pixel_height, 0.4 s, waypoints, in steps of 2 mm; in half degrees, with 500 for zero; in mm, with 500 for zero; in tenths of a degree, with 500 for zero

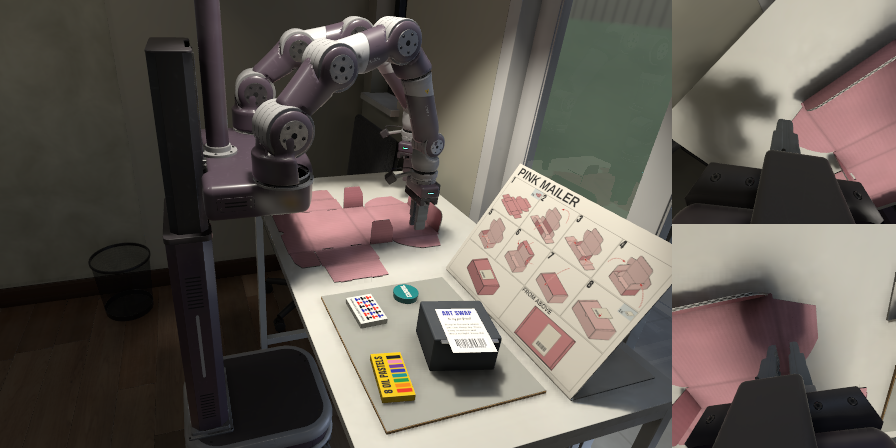R 242 565 1115, 0 100 0, 30 0 -95, 18. L 250 536 1375, 0 100 0, -51 0 -86, 0. Base. Camera 1433, 2 46 89, 100 -4 0

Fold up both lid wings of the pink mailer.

R431233434501500501483 L387179439500429501500 B500500499
